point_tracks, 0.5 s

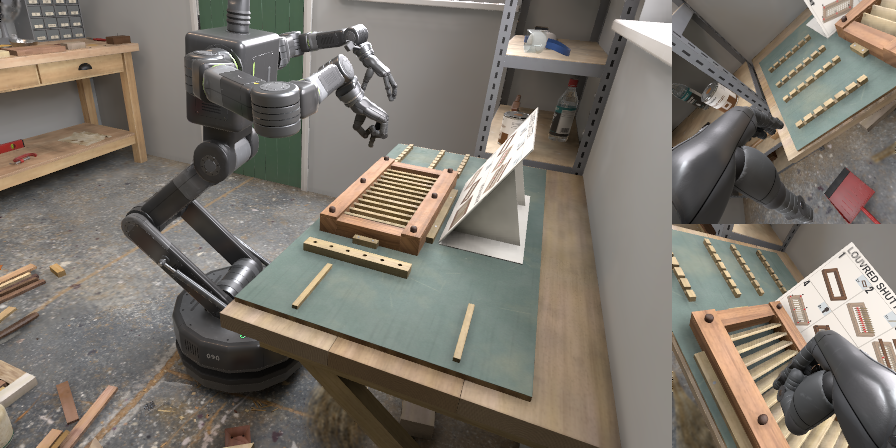R 99 -224 1264, -1 87 49, 99 -6 13, 0, tips 21 44 80, 18 46 124, 6 43 75, -10 40 66, -22 39 60. L 149 -475 1675, -6 88 46, -91 -24 35, 96, tips 15 13 123, 21 -105 124, 4 -106 125, -12 -106 122, -28 -104 102. Base. Camera 1333, 5 -88 -47
0: (372.9, 99.5, 1.205)
1: (367.1, 142.8, 1.263)
2: (374.1, 142.6, 1.265)
3: (0.021, 0.044, 0.080)
4: (0.018, 0.046, 0.124)
5: (0.006, 0.043, 0.075)
6: (-0.010, 0.040, 0.066)
7: (-0.022, 0.039, 0.060)
10: (378.6, 60.4, 1.620)
11: (360.8, 92.3, 1.696)
12: (390.2, 96.7, 1.655)
13: (0.015, 0.013, 0.123)
14: (0.021, -0.105, 0.124)
15: (0.004, -0.106, 0.125)
16: (-0.012, -0.106, 0.122)
17: (-0.028, -0.104, 0.102)
base: (0.000, 0.000, 0.000)

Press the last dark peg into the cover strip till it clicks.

0: (360.3, 93.8, 1.097)
1: (353.1, 141.7, 1.152)
2: (360.7, 141.4, 1.156)
4: (0.018, 0.048, 0.124)
6: (-0.010, 0.040, 0.067)
16: (-0.012, -0.107, 0.122)
